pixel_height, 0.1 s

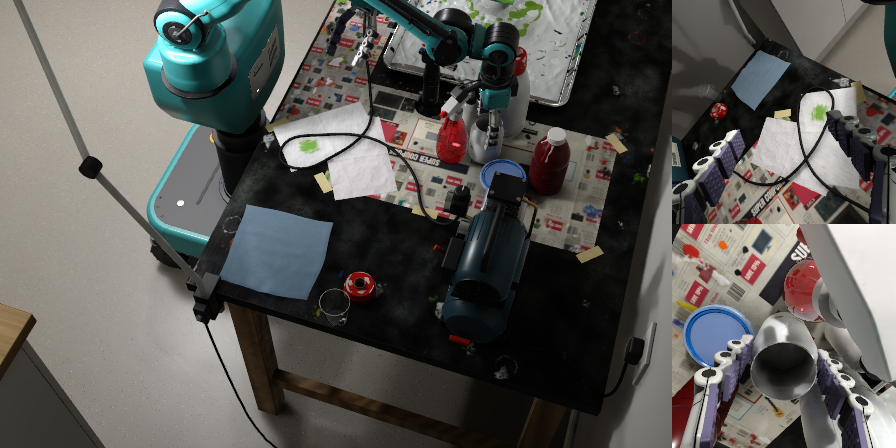R 271 1477 1242, 0 100 0, -11 0 99, 66. L -35 1353 1353, -43 63 -65, -58 35 73, 92. Camera 1568, -3 83 56, 100 4 0

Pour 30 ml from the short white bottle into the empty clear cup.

R488119135499495501486 L343055215
